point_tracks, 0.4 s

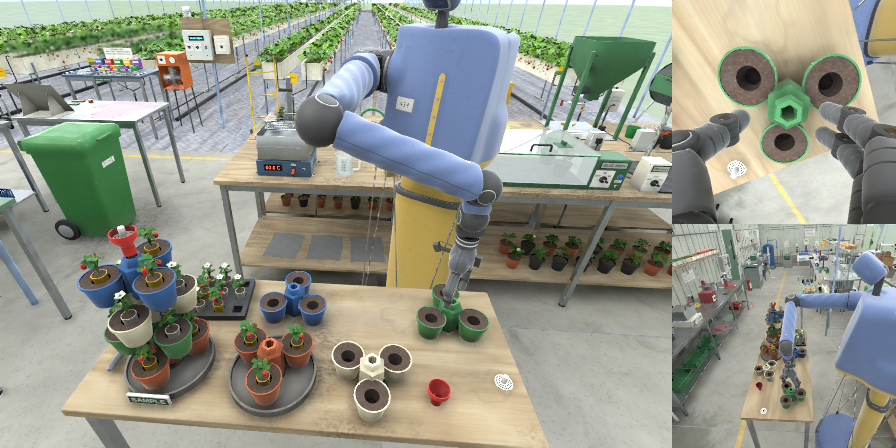R 354 204 1067, -1 84 55, 55 -45 70, 75, tips 0 -50 177, 15 48 178, -15 48 178. Base. Camera 895, 1 -84 -54
0: (460.5, 259.7, 1.001)
1: (447.0, 300.1, 1.033)
2: (457.0, 281.7, 1.100)
3: (0.000, -0.050, 0.177)
4: (0.015, 0.048, 0.178)
5: (-0.015, 0.048, 0.178)
base: (0.000, 0.000, 0.000)

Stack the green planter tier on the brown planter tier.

0: (462.8, 261.5, 1.008)
1: (449.3, 301.6, 1.040)
2: (459.5, 283.4, 1.107)
